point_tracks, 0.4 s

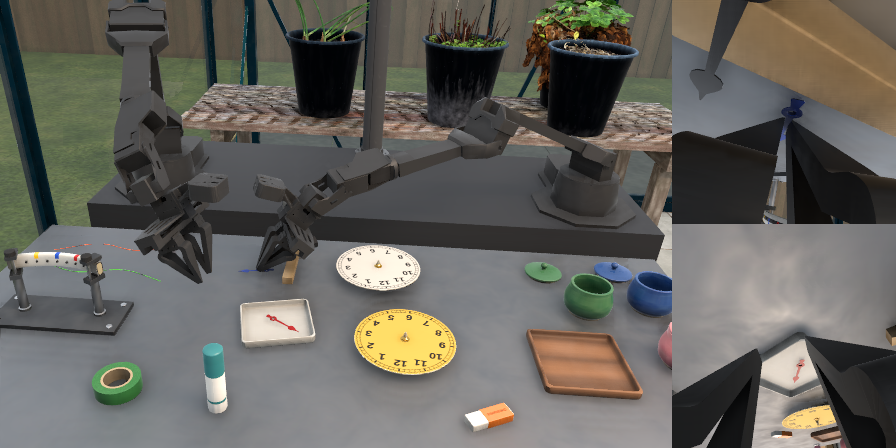R -208 74 914, 42 85 31, 28 -44 85, 28. L -134 72 1046, -69 70 18, 23 45 -86, 3. Camera 1387, 3 -89 -46
0: (162.8, 203.9, 0.877)
1: (194.4, 278.3, 0.893)
2: (209.1, 262.4, 0.934)
10: (305.4, 216.1, 1.024)
11: (260.7, 266.7, 1.036)
12: (259.2, 260.1, 1.056)

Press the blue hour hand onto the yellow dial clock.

0: (163.0, 203.8, 0.877)
1: (194.5, 278.2, 0.893)
2: (209.2, 262.4, 0.935)
10: (306.6, 213.7, 1.022)
11: (263.1, 265.1, 1.036)
12: (261.5, 259.0, 1.054)
